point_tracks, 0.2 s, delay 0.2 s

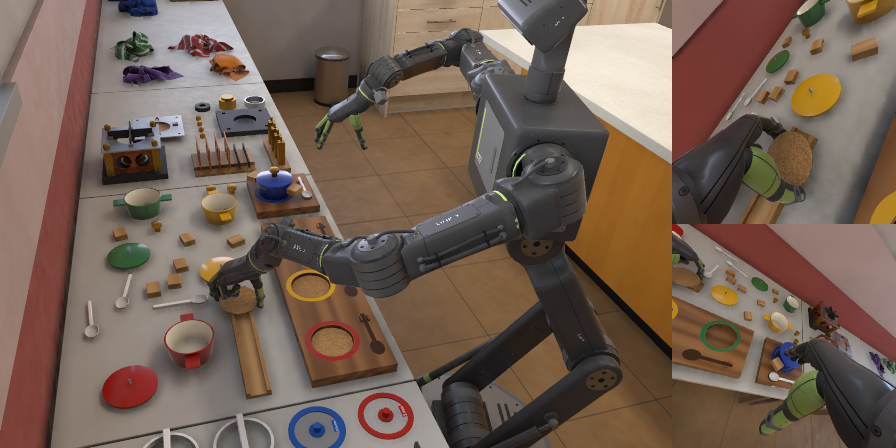R 15 -208 1572, -3 83 56, -100 -2 -2, 96, tips 15 -12 123, 21 106 124, 4 106 125, -13 107 122, -28 104 102. L -219 170 1358, -4 83 56, 96 18 -19, 85, tips 15 2 124, 24 -97 125, 7 -98 125, -10 -40 62, -21 -39 57. Base. Camera 936, 4 -83 -56
0: (342.6, 101.0, 1.505)
1: (362.8, 144.5, 1.573)
2: (318.8, 143.4, 1.571)
3: (0.015, -0.012, 0.123)
4: (0.021, 0.106, 0.124)
5: (0.004, 0.106, 0.125)
6: (-0.013, 0.107, 0.122)
7: (-0.028, 0.104, 0.102)
10: (236.1, 255.4, 1.291)
11: (260.2, 302.3, 1.348)
12: (217.4, 292.8, 1.368)
13: (0.015, 0.002, 0.124)
14: (0.024, -0.097, 0.125)
15: (0.007, -0.098, 0.125)
16: (-0.010, -0.040, 0.062)
17: (-0.021, -0.039, 0.057)
base: (0.000, 0.000, 0.000)

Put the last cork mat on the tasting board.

0: (342.5, 101.1, 1.505)
1: (362.7, 144.6, 1.573)
2: (318.7, 143.4, 1.571)
10: (237.0, 250.0, 1.284)
11: (258.1, 296.7, 1.342)
12: (221.1, 288.6, 1.360)
13: (0.015, -0.006, 0.125)
14: (0.023, -0.093, 0.126)
15: (0.007, -0.094, 0.125)
16: (-0.010, -0.040, 0.059)
17: (-0.021, -0.040, 0.054)
